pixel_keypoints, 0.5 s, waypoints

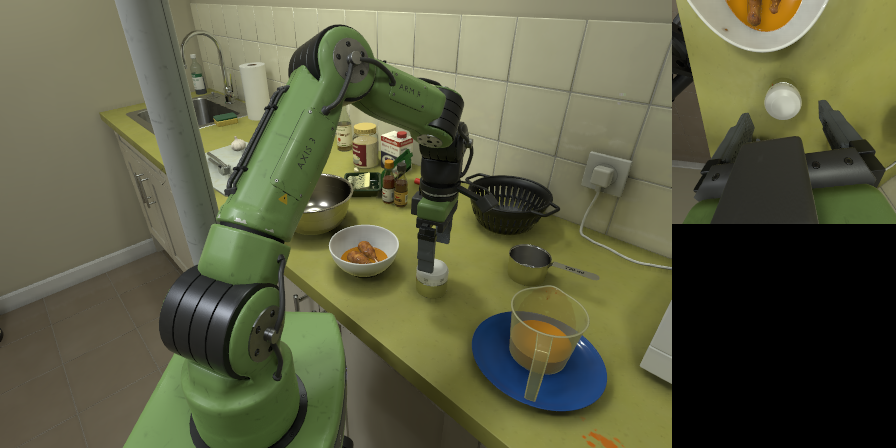R 190 51 801, 6 85 52, 48 -48 73, 94. Camera 574, -6 -85 -53

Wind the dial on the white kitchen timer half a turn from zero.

R600466511587568517603526505
